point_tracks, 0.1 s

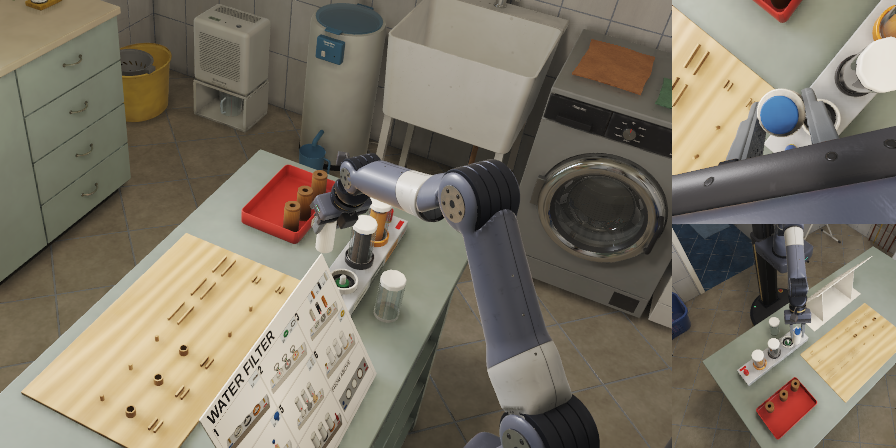R -19 2 1583, -31 43 85, 87 -23 43, 37. Base. Camera 1198, 10 -76 -64
0: (344.2, 198.1, 1.481)
1: (314.3, 227.0, 1.571)
2: (337.9, 220.8, 1.596)
base: (0.000, 0.000, 0.000)

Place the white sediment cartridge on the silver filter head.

0: (362.5, 209.1, 1.481)
1: (340.1, 234.9, 1.580)
2: (348.5, 232.9, 1.588)
